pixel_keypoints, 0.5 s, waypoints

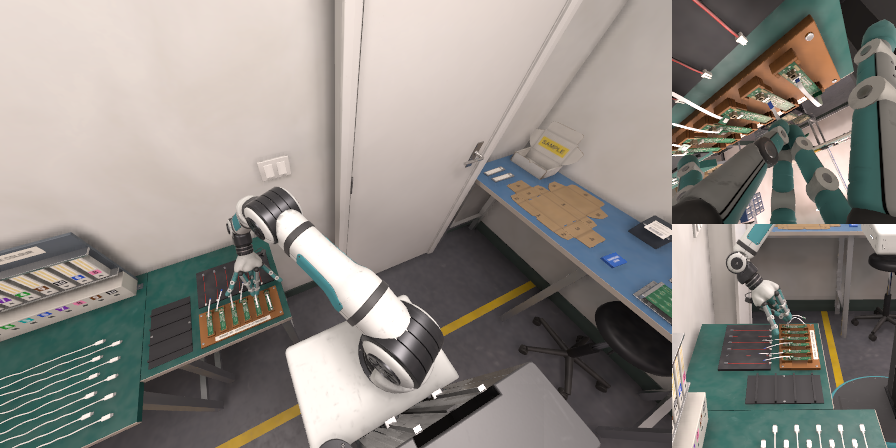R -310 253 894, 16 97 17, 29 12 -95, 0, tips 0 -5 150, 99 -32 140, 6 5 151, -6 5 151, -99 -32 140. Base. Camera 1731, 0 -63 -77

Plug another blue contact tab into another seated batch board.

R412552502419595501419598502t500510495i504499496m493493496r507493496l496498496 B500500500
